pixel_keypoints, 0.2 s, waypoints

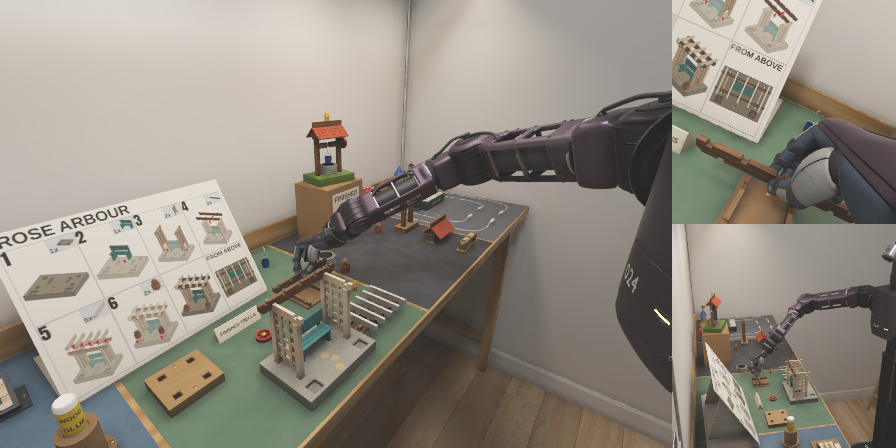R -82 117 816, -27 95 17, -74 -32 59, 1, tips 12 32 104, 20 45 105, 5 46 105, -8 34 48, -17 32 45. Base. Camera 471, -3 -93 -38

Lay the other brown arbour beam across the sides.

R476485457465560460461557456t502516494i498491497m500493496r500500499l501500500 B500500500
